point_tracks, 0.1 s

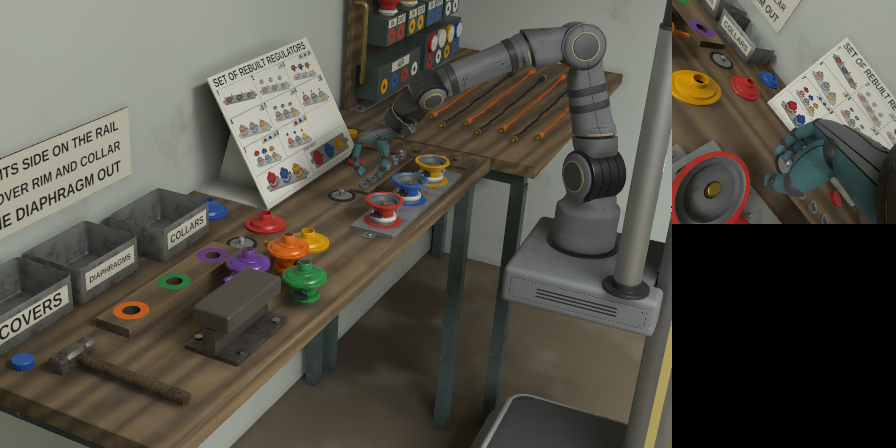R 71 -110 2007, -3 91 42, -93 -18 32, 26, tips 13 20 104, 20 59 106, 5 59 105. Base. Camera 850, 4 -90 -42
0: (371.9, 115.2, 1.957)
1: (379.4, 172.0, 2.000)
2: (358.5, 168.3, 2.015)
3: (0.013, 0.020, 0.104)
4: (0.020, 0.059, 0.106)
5: (0.005, 0.059, 0.105)
base: (0.000, 0.000, 0.000)

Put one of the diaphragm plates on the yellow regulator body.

0: (356.8, 114.7, 2.007)
1: (364.3, 170.3, 2.049)
2: (344.4, 166.2, 2.066)
